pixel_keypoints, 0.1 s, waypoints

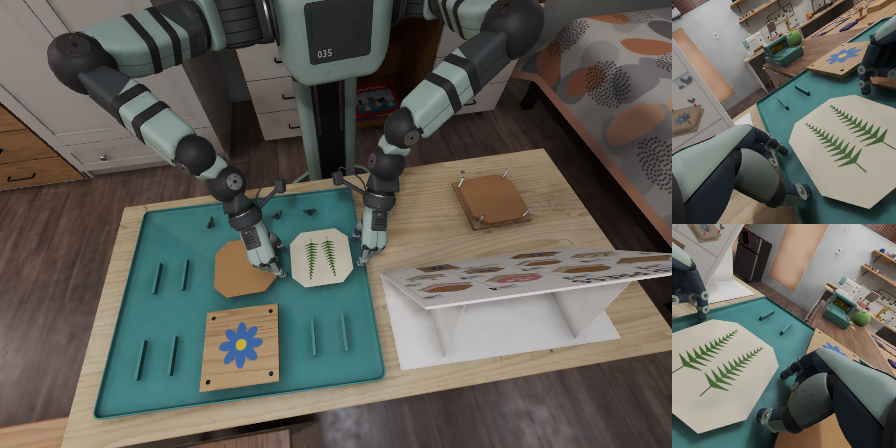R -113 80 654, 38 44 82, 13 85 -51, 30, tips 12 10 104, 12 68 105, 5 37 62, -9 34 55. L 46 58 660, -30 53 79, -14 -84 52, 30, tips 13 -10 105, 12 -69 106, 5 -36 62, -9 -34 55. Base. Camera 619, -4 -52 -85

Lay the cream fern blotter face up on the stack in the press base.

R414522507447541503448568508t500500500i501500500m500500500r500500500 L542497506519527504522553509t501500500i500500500m500500500r500500500 B500500500
